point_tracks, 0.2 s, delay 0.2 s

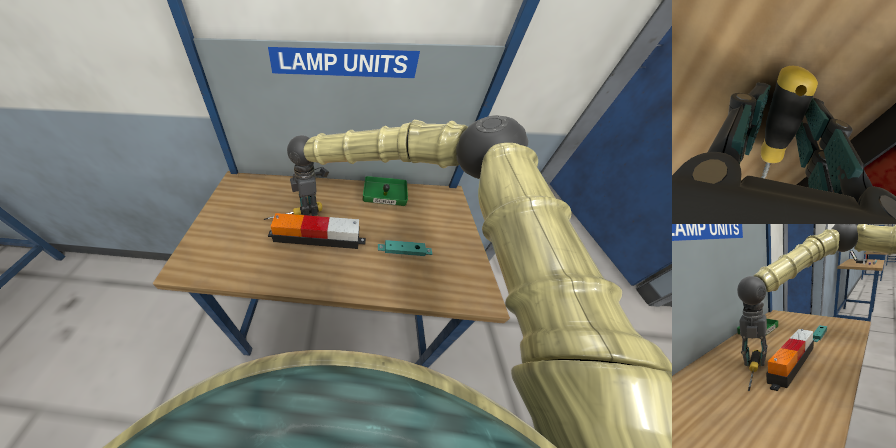R -99 -61 920, 1 67 74, 27 71 -65, 42. Camera 656, 0 -68 -73
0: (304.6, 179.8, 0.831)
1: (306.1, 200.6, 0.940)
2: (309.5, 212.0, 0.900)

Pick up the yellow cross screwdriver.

0: (304.3, 177.1, 0.824)
1: (306.2, 199.5, 0.928)
2: (309.0, 208.6, 0.896)
